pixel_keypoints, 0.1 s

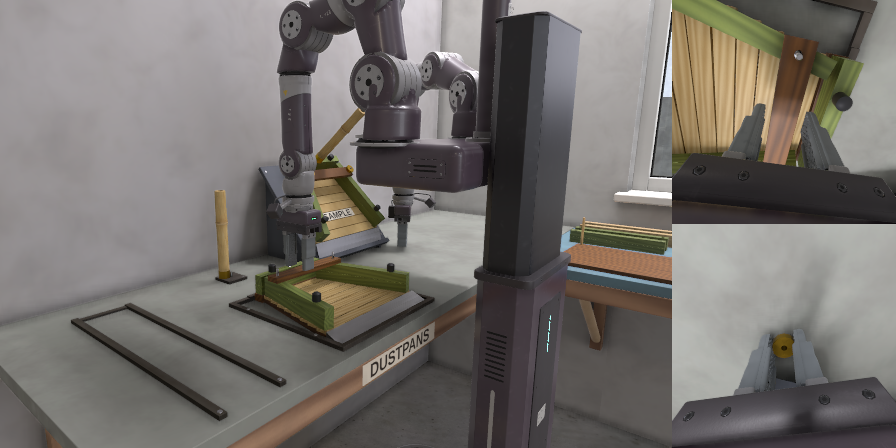R 214 56 1519, 0 98 20, -19 20 -96, 24. L -82 87 1067, 0 98 20, -76 -13 64, 43. Base. Camera 388, 0 -98 -20

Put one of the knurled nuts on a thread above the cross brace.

R566451494565505487564507502 L455456482445532482466538484 B500500500
